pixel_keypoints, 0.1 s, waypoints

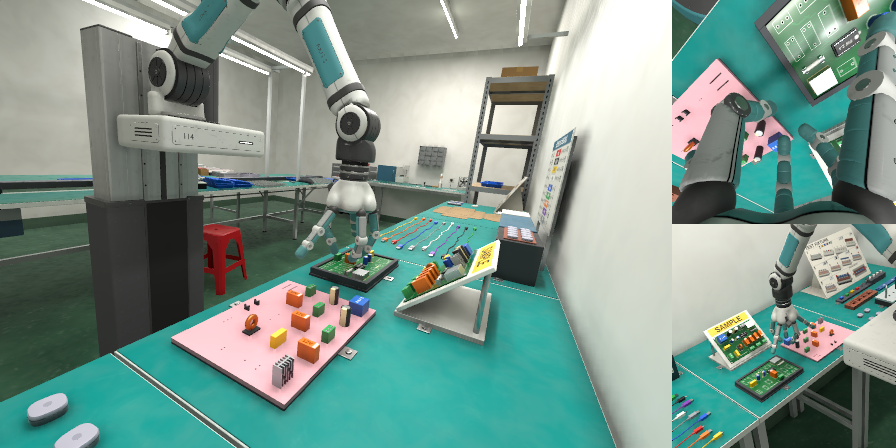R 22 57 632, -8 97 22, 86 18 -48, 38, tips 0 -27 146, 110 -36 132, 16 22 146, -16 22 146, -113 -36 130. Base. Camera 275, 9 -97 -22

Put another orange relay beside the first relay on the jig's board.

R510455463494539458516548461t500501500i503499497m500500500r500500500l501500500 B500500500
